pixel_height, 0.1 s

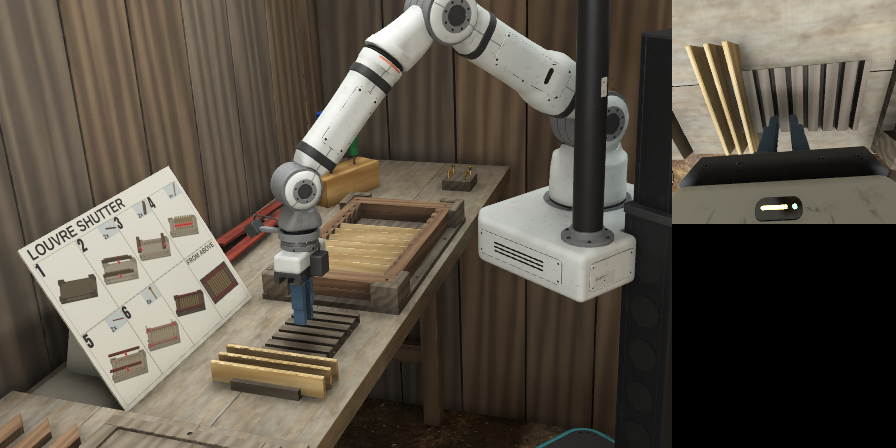R -105 694 1373, -3 100 -8, 37 9 92, 16. Base. Camera 769, -3 36 93, 100 7 0

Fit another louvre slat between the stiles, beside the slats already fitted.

R291330071506501497500 B500500500
